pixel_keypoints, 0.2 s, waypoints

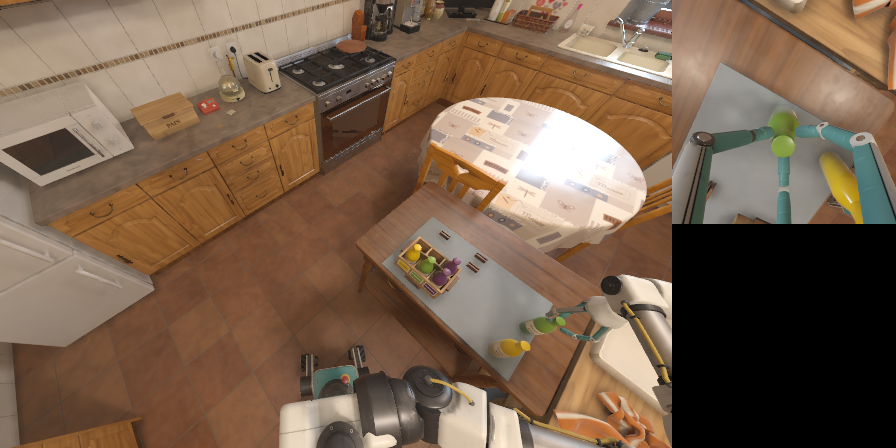R 749 330 754, 1 55 84, -75 56 -35, 32, tips 0 -22 200, 20 11 199, -20 11 199. Base. Camera 981, -1 -55 -84

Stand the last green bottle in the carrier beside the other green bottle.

R752634505721638502717651507t500503499i497498499m503498499 B500500500
